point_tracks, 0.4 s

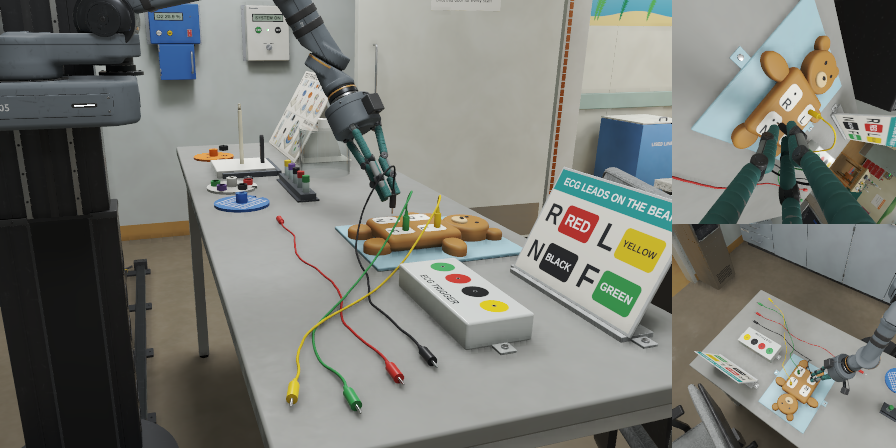R 102 -63 1173, 40 90 -14, 90 -37 23, 15. Base. Camera 1232, 0 -95 -30
0: (361.8, 136.9, 1.189)
1: (378.8, 194.0, 1.169)
2: (394.6, 187.7, 1.177)
base: (0.000, 0.000, 0.000)

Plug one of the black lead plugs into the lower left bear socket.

0: (361.2, 137.6, 1.188)
1: (381.7, 193.3, 1.168)
2: (390.7, 189.7, 1.173)
